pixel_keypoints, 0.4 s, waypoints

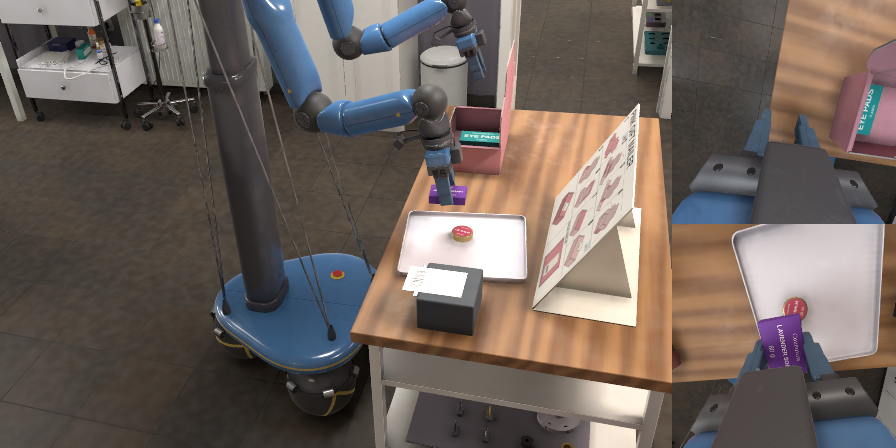R 249 -70 1658, 24 83 51, -22 56 -80, 51. L 415 -439 2145, 39 81 43, -29 55 -78, 36. Base. Camera 990, -8 -83 -56

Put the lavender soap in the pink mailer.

R610334562620393557618411563 L628217500640278500643268500 B500500500
